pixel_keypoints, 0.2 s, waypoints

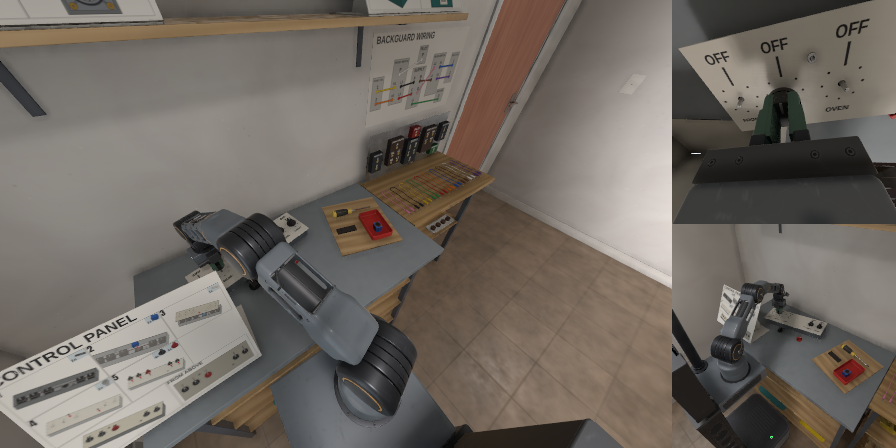R -415 139 780, -1 70 71, 67 -52 52, 13. Base. Camera 750, 0 -71 -71

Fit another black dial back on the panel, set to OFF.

R368526501378561505384557497
